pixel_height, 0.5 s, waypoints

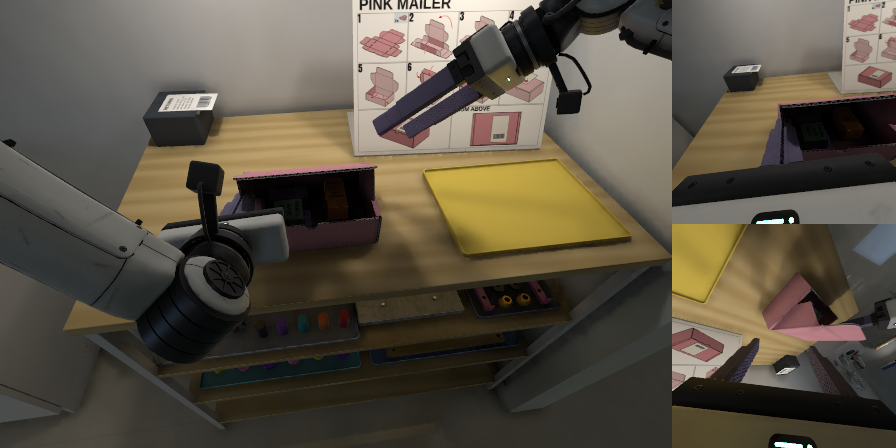R 97 263 437, -71 69 16, -60 -47 -65, 90. L -137 332 343, -12 43 89, 99 -4 16, 2. Head -8 48. Camera 424, 0 74 67, 100 0 0

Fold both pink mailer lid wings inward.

R335135131487465517500 L244202089501500500498 E500500
